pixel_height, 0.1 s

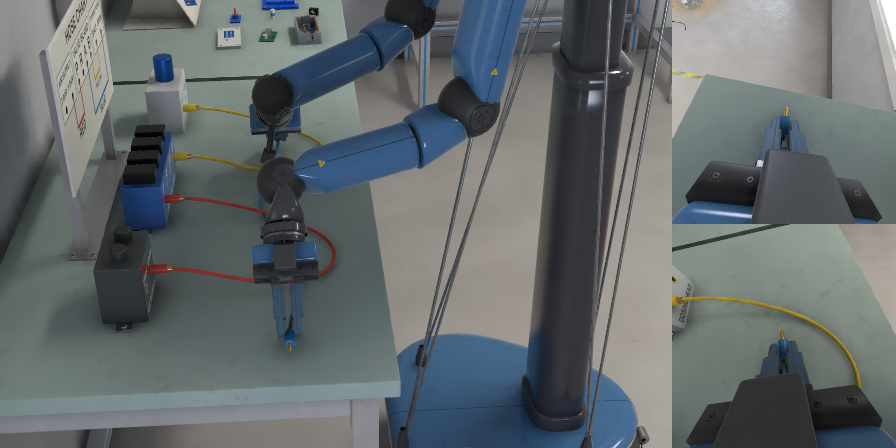R -139 878 1805, -4 68 73, 100 0 6, 13. L -90 878 1163, 5 68 -73, -100 0 -7, 13. Base. Camera 914, -1 52 86, 100 2 0

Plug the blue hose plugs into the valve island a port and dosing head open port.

R288121056501500500487 L311303055499501500487 B500500500
